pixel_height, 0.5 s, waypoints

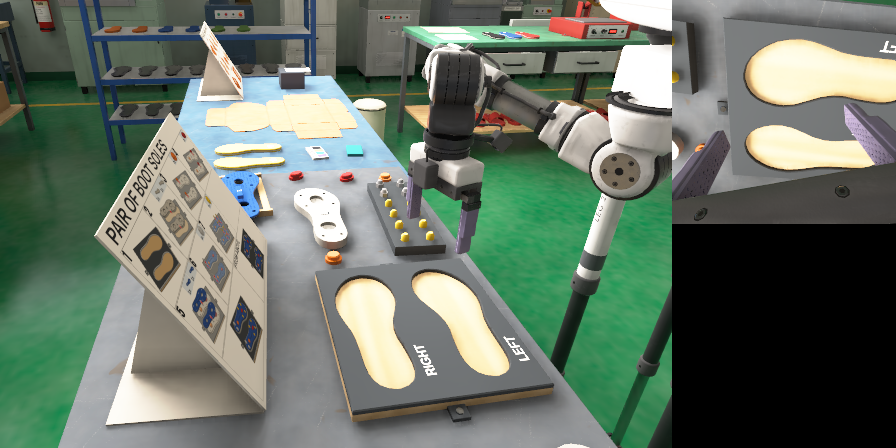R 162 370 675, 0 100 1, 47 0 -88, 110. Base. Camera 510, 1 48 88, 100 -2 0

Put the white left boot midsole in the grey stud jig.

R385208116500582500485 B500500500
